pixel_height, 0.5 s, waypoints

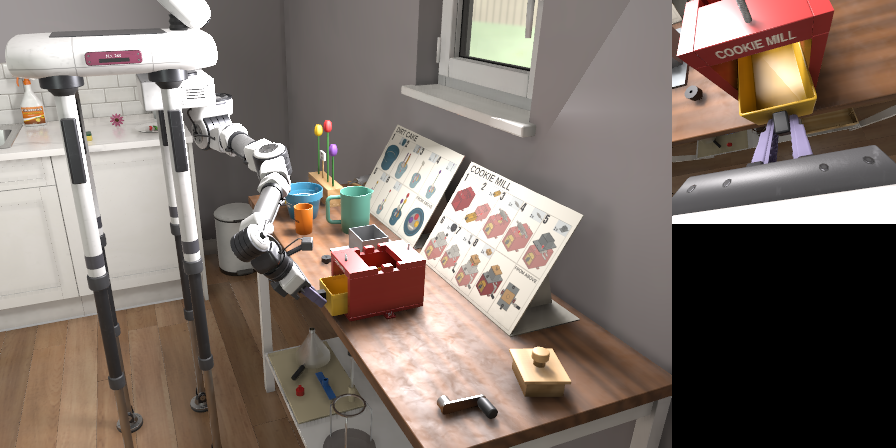R -46 675 1164, 63 74 23, 34 0 -94, 17. Base. Camera 716, 0 39 92, 100 1 0

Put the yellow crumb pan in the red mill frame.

R324296043500501499483 B500500500
